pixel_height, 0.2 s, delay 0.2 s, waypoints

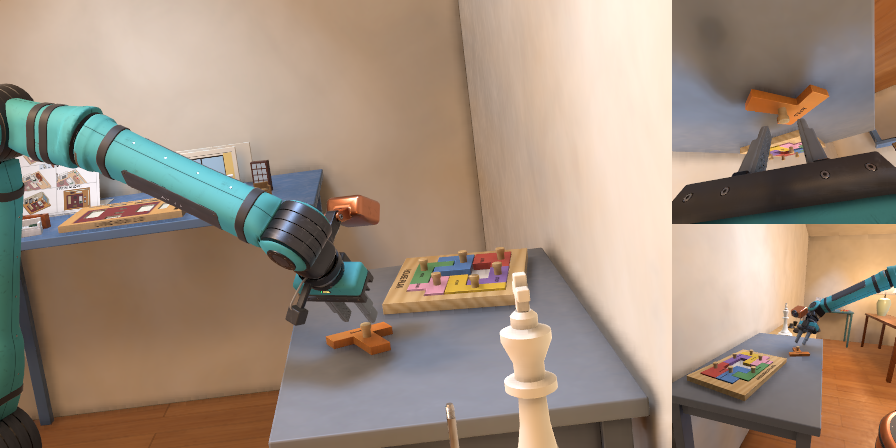R -33 491 1636, 32 75 58, -88 0 48, 37. Camera 551, -3 20 98, 99 14 0

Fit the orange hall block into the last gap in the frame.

R362321041500501500500
